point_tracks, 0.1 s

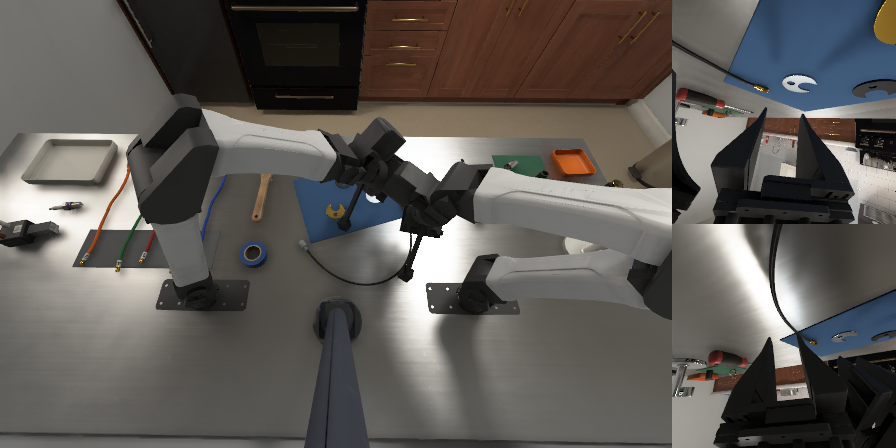R 186 15 654, 14 -2 99, -97 -19 13, 32. L 106 -86 691, 50 -8 86, -70 -62 35, 43. Camera 1487, 0 -48 -88
0: (423.1, 232.3, 0.535)
1: (425.6, 231.5, 0.651)
2: (403.2, 227.3, 0.658)
10: (357.0, 186.9, 0.588)
11: (368.4, 181.1, 0.702)
12: (387.5, 195.9, 0.680)

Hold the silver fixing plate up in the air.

0: (421.0, 234.6, 0.547)
1: (423.8, 232.3, 0.663)
2: (401.9, 228.3, 0.670)
10: (359.8, 188.2, 0.598)
11: (371.1, 183.0, 0.713)
12: (389.5, 198.0, 0.690)
